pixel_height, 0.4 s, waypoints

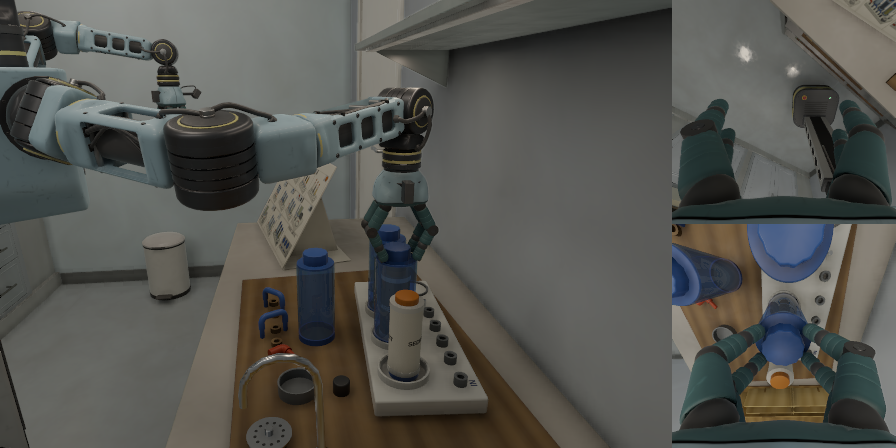R 101 262 658, 0 100 0, 99 0 11, 38, tips 18 -27 131, 19 27 131, -19 28 131, -19 -28 131. L -467 145 1261, 0 100 0, 67 0 -74, 112, tips 19 66 131, 19 -66 131, -19 -66 131, -19 66 131. Base. Camera 470, 0 32 95, 100 0 0

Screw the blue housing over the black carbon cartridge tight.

R397248208500508500487t500507500i500495500m500495500r500505500 L174134325500500500500 B500500500
